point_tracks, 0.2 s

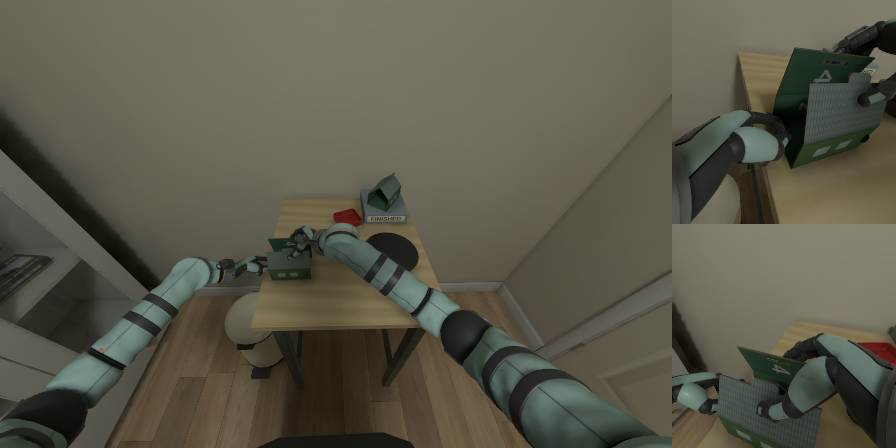R -125 67 636, -71 54 45, -5 -67 74, 52, tips 13 7 104, 18 70 105, 4 72 106. L -191 152 663, 79 53 31, 0 50 -86, 0, tips 28 -65 79, 24 -92 102, 4 -33 54. Base. Camera 572, 1 -74 -67
0: (319.7, 223.6, 0.582)
1: (289.6, 256.4, 0.609)
2: (292.1, 237.5, 0.662)
3: (0.013, 0.007, 0.104)
4: (0.018, 0.070, 0.105)
5: (0.004, 0.072, 0.106)
10: (232.9, 254.6, 0.626)
11: (269.6, 276.8, 0.655)
12: (271.3, 272.1, 0.672)
13: (0.028, -0.065, 0.079)
14: (0.024, -0.092, 0.102)
15: (0.004, -0.033, 0.054)
base: (0.000, 0.000, 0.000)

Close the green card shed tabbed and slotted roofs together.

0: (319.7, 223.6, 0.583)
1: (289.8, 255.8, 0.611)
2: (292.1, 237.8, 0.662)
3: (0.013, 0.013, 0.104)
4: (0.018, 0.069, 0.106)
5: (0.004, 0.074, 0.105)
10: (233.1, 255.0, 0.628)
11: (269.7, 277.3, 0.656)
12: (271.4, 272.6, 0.673)
14: (0.021, -0.091, 0.102)
